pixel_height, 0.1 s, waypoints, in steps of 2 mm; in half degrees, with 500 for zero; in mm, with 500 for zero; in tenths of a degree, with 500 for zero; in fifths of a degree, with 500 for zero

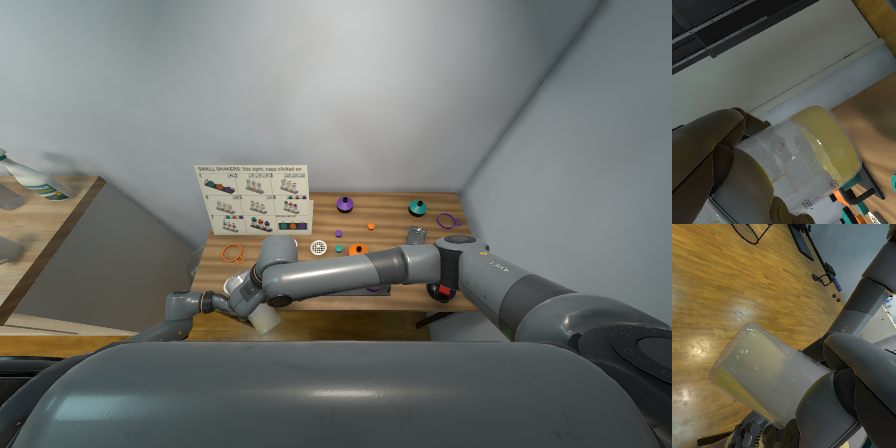R -206 612 131, -11 98 14, -77 0 -64, 24, tips 17 22 121, 25 67 123, 6 58 121, -15 68 119. L -250 749 204, 69 24 69, -69 -7 72, 51, tips 20 -9 122, 27 -81 124, 6 -72 127, -15 -77 120. Base. Head 0 58. Camera 1655, 0 85 53, 100 0 0

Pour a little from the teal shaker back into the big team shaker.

R256302518513500511485t504537487i498475492m500497499r500497500 L260290453500500500485t501456490i498519498m500528491r500504500 B500500500 E497499
